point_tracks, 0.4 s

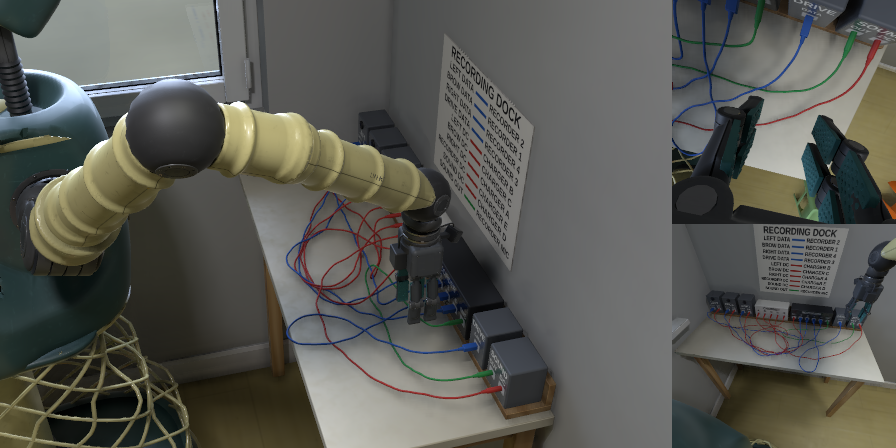R 142 139 1433, 0 81 59, 26 57 -78, 50. Base. Camera 1904, 0 -81 -59
0: (418.9, 247.9, 1.362)
1: (408.5, 288.7, 1.461)
2: (421.8, 314.2, 1.406)
base: (0.000, 0.000, 0.000)

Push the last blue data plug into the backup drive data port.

0: (414.3, 244.2, 1.355)
1: (403.6, 285.5, 1.453)
2: (416.9, 311.1, 1.398)
